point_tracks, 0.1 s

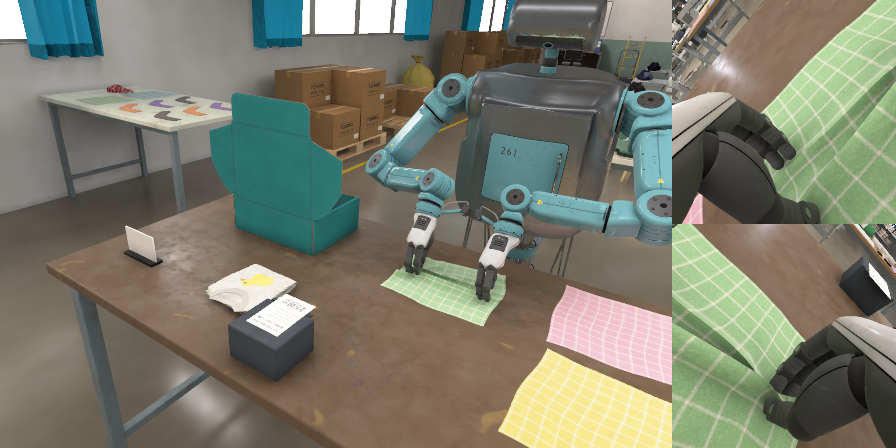R 210 113 1165, -4 91 40, -55 32 -77, 5, tips 16 39 122, 21 59 123, 4 60 123. L 357 157 1077, 0 92 38, 55 -32 77, 44, tips 15 -13 124, 21 -72 125, 5 -72 125. Base. Camera 1395, 3 -91 -42
0: (422.1, 224.5, 1.116)
1: (418.8, 265.2, 1.174)
2: (414.7, 269.1, 1.155)
3: (0.016, 0.039, 0.122)
4: (0.021, 0.059, 0.123)
5: (0.004, 0.060, 0.123)
10: (492.2, 243.4, 1.031)
11: (489.5, 283.6, 1.101)
12: (481.5, 295.2, 1.052)
13: (0.015, -0.013, 0.124)
14: (0.021, -0.072, 0.125)
15: (0.005, -0.072, 0.125)
base: (0.000, 0.000, 0.000)

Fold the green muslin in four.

0: (422.0, 224.8, 1.116)
1: (418.3, 265.9, 1.172)
2: (415.0, 269.0, 1.157)
3: (0.017, 0.045, 0.120)
4: (0.020, 0.054, 0.122)
5: (0.004, 0.058, 0.123)
10: (492.1, 243.9, 1.031)
11: (488.9, 285.0, 1.098)
12: (482.0, 294.8, 1.055)
13: (0.015, -0.018, 0.124)
14: (0.021, -0.067, 0.125)
15: (0.004, -0.067, 0.125)
